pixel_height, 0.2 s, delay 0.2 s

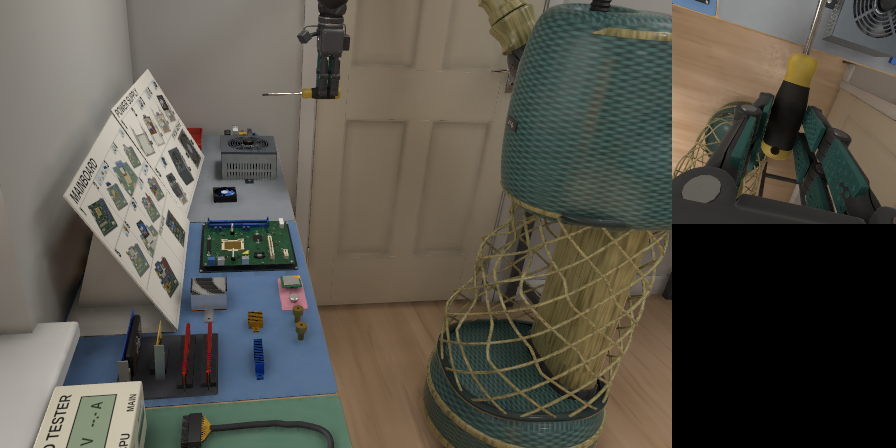R 3 346 1469, 1 100 0, -17 0 99, 32. Base. Camera 638, 3 45 89, 100 -7 0

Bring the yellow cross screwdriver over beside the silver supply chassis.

R307115209500500500468 B500500500
